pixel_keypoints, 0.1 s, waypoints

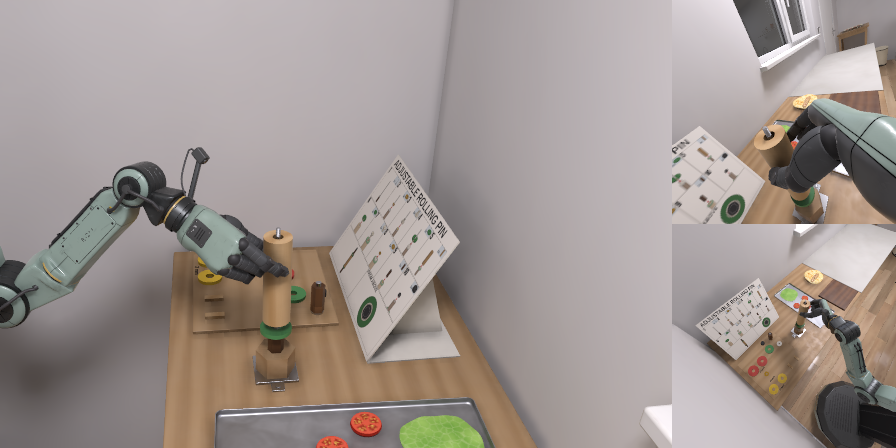R -106 64 1169, 72 40 57, 39 45 -80, 27, tips 19 24 148, 20 85 150, 8 54 76, -13 51 68. Camera 1643, 6 -89 -46

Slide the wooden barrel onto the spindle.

R381520504435553498440567508t503520496i503480495m500499501r500500500
